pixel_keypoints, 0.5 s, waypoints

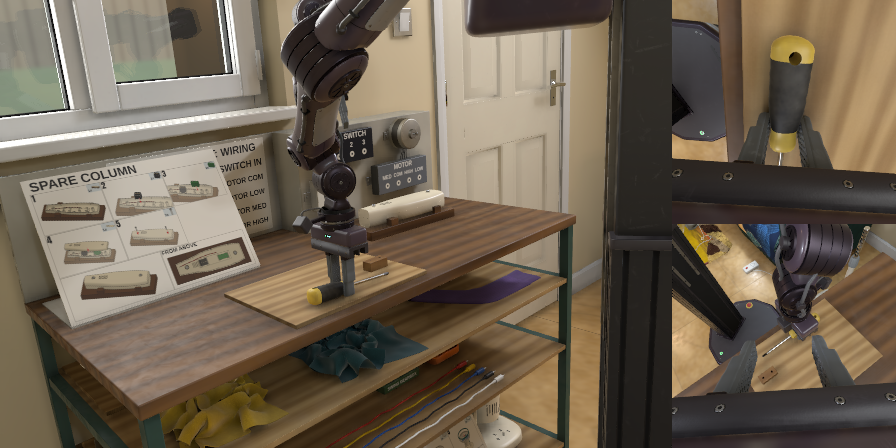R -14 -202 1199, 18 85 -50, -98 15 -11, 55. L 12 120 1135, 8 96 25, -65 -15 75, 27. Base. Camera 1182, -8 -96 -26

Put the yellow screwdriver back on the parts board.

R482284500 L500489496493574504518586489 B500500500
